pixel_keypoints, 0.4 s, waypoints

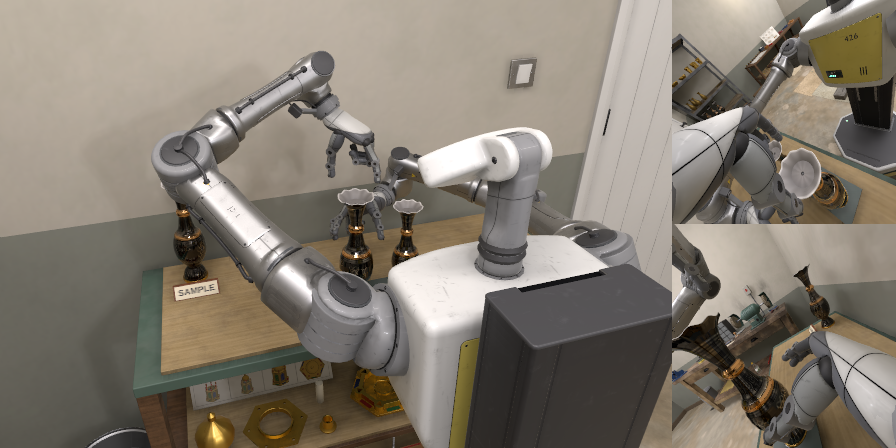R 57 24 1287, -6 77 -63, -100 -1 8, 99, tips 9 -7 134, 26 109 135, 7 109 136, -11 43 71. L 40 -109 1131, 3 88 48, -96 -11 26, 62, tips 10 3 133, 16 -105 135, 7 -47 80, -11 -44 71. Base. Camera 1593, -3 -88 -48

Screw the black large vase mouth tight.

R522428517545478518497478518t500501500i500500500r500500500 L488340469470420463510419479t500500500i500500500m500500500r500500500 B500500500
